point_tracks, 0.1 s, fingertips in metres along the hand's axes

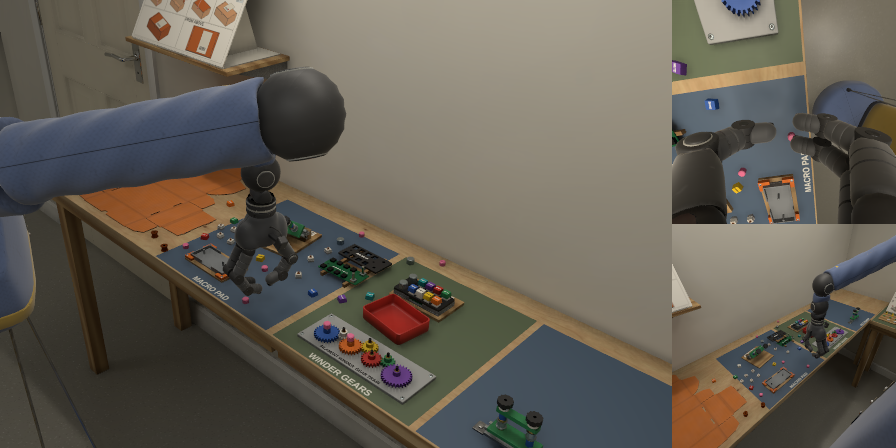R -156 130 1483, -4 88 48, -83 24 -50, 17, tips 0 -21 158, 15 19 160, -15 19 160. Base. Camera 1699, 1 -87 -49
0: (260.6, 235.4, 1.426)
1: (269.0, 282.2, 1.493)
2: (253.3, 287.2, 1.474)
3 thumb: (0.000, -0.021, 0.158)
4 index: (0.015, 0.019, 0.160)
5 middle: (-0.015, 0.019, 0.160)
base: (0.000, 0.000, 0.000)

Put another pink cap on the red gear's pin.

0: (243.3, 236.7, 1.457)
1: (253.7, 282.3, 1.524)
2: (238.2, 287.4, 1.506)
